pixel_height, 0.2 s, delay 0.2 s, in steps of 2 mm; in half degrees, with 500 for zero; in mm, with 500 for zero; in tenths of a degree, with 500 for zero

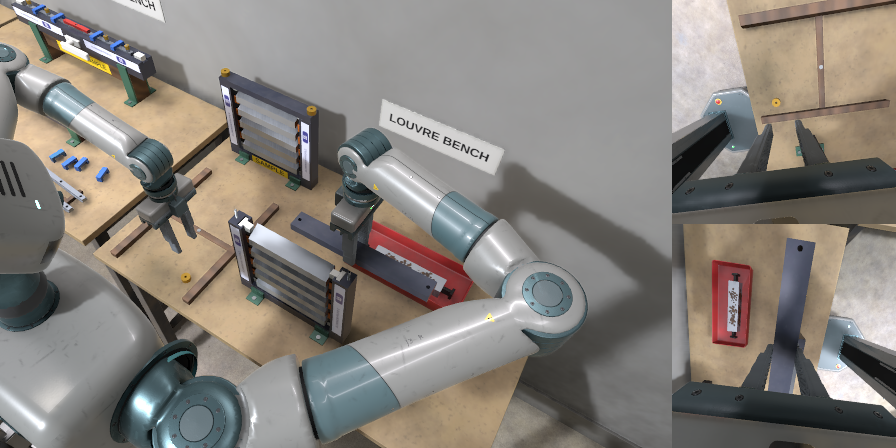R 67 806 570, 1 100 0, -54 0 -84, 39. L -336 977 707, 6 100 -4, 53 0 85, 42. Base. Camera 1902, 3 79 62, 100 -3 0

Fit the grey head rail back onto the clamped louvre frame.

R300230549500500501490 L179259425504500506500 B500500500
